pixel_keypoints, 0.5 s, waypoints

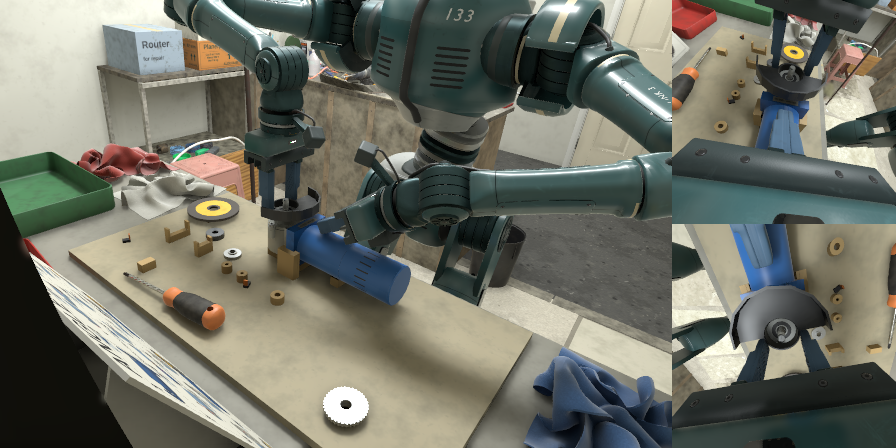R -93 -39 751, -7 88 47, -61 33 -72, 44. L -13 2 702, -70 18 69, 61 -33 72, 0. Base. Camera 438, 7 -88 -47

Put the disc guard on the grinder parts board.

R440307481450412478427424487 L551479501494500502486507502 B500500500
